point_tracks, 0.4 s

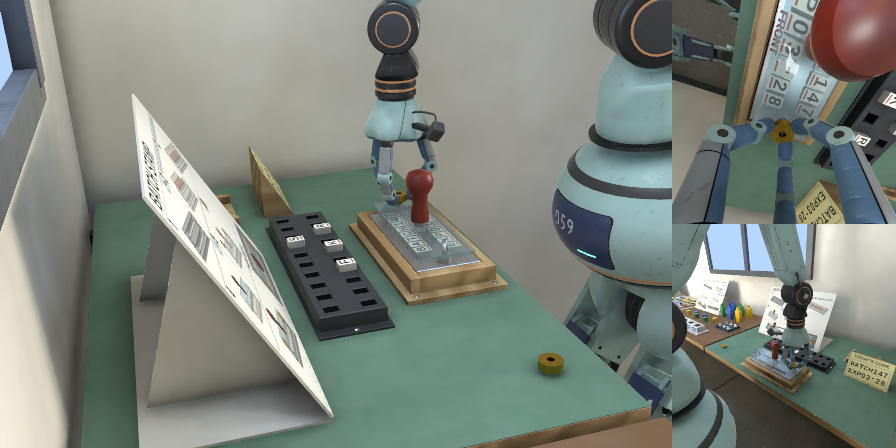R 94 -48 1209, 5 92 38, -100 7 -6, 21, tips 0 -20 146, 15 9 146, -14 10 146. Base. Camera 1307, -5 -92 -38
0: (395.0, 115.1, 1.164)
1: (409.3, 190.5, 1.211)
2: (383.2, 192.4, 1.208)
3: (0.000, -0.020, 0.146)
4: (0.015, 0.009, 0.146)
5: (-0.014, 0.010, 0.146)
base: (0.000, 0.000, 0.000)

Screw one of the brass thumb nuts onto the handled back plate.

0: (394.8, 115.3, 1.167)
1: (402.9, 193.2, 1.204)
2: (390.4, 189.7, 1.221)
3: (0.000, -0.010, 0.141)
4: (0.003, 0.002, 0.140)
5: (-0.002, 0.001, 0.140)
